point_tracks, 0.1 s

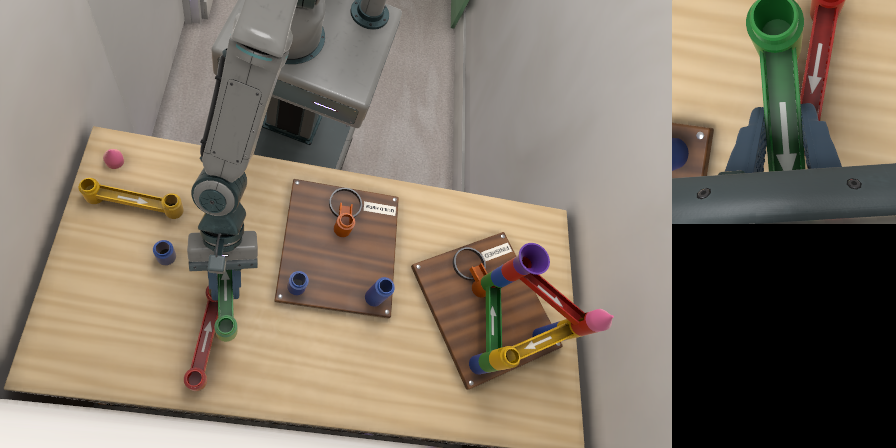R -197 120 901, -10 79 61, -98 3 -20, 25. Base. Camera 1769, 17 -36 -92
0: (221.8, 238.7, 0.828)
1: (237.5, 289.5, 0.906)
2: (211.4, 291.0, 0.897)
base: (0.000, 0.000, 0.000)

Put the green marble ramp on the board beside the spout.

0: (247.7, 227.7, 0.839)
1: (252.3, 280.1, 0.913)
2: (232.5, 277.9, 0.909)
